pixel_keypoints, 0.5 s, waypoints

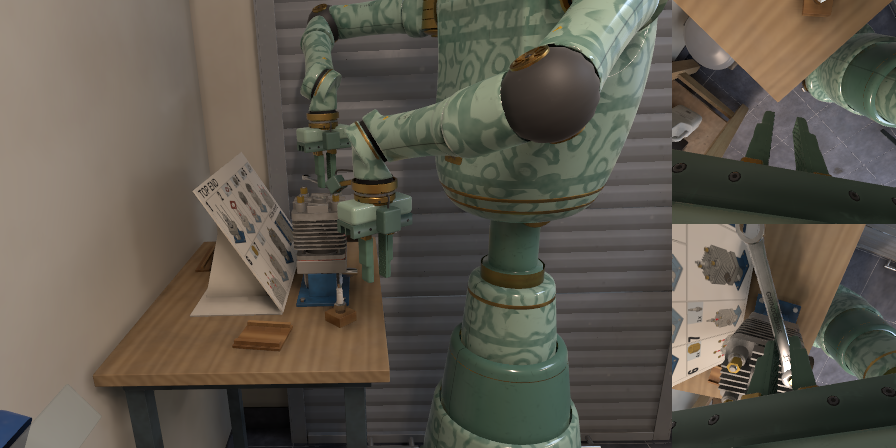R -21 -95 1130, 5 95 30, 89 -18 43, 14. L 65 76 813, 5 95 31, 85 -20 49, 22. Base. Camera 485, -4 -95 -31

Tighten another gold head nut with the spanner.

R493353504492435509500434499 L537462500 B500500500
